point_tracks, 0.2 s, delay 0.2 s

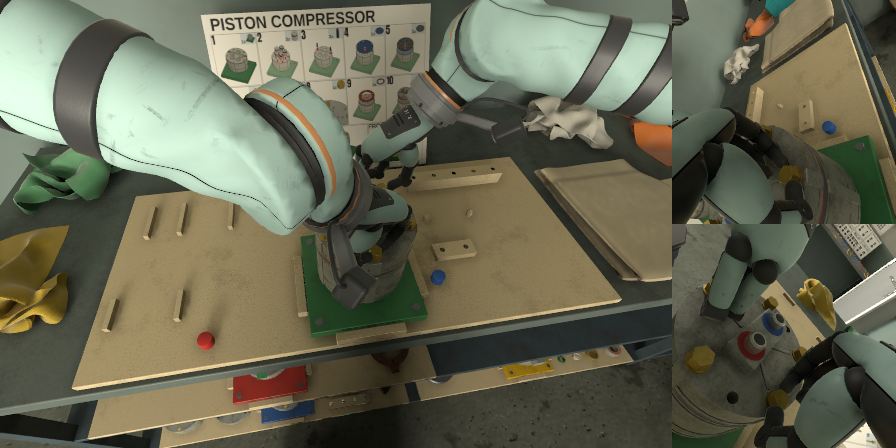R 58 -45 419, 0 63 78, -98 15 -12, 6, tips 14 24 90, 15 49 91, 5 36 60. L 45 34 357, -1 64 77, -78 48 -41, 6, tips 15 -25 91, 15 -52 91, 6 -36 60. Base. Head -1 37. Camera 460, 0 -63 -78
0: (390.9, 108.7, 0.325)
1: (387.5, 188.6, 0.420)
2: (368.6, 191.3, 0.417)
3: (0.014, 0.024, 0.090)
4: (0.015, 0.049, 0.091)
5: (0.005, 0.036, 0.060)
10: (389.5, 173.3, 0.265)
11: (365.4, 258.6, 0.352)
12: (382.1, 246.6, 0.363)
13: (0.015, -0.025, 0.091)
14: (0.015, -0.052, 0.091)
15: (0.006, -0.036, 0.060)
base: (0.000, 0.000, 0.000)
head: (-0.017, 0.646)

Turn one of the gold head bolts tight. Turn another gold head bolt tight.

0: (389.9, 108.6, 0.325)
1: (384.2, 188.3, 0.420)
2: (370.5, 191.6, 0.416)
3: (0.015, 0.032, 0.087)
4: (0.016, 0.042, 0.088)
5: (0.005, 0.037, 0.056)
10: (389.3, 172.9, 0.264)
11: (368.5, 257.0, 0.352)
12: (379.5, 246.5, 0.362)
13: (0.015, -0.031, 0.088)
14: (0.016, -0.046, 0.089)
15: (0.006, -0.036, 0.059)
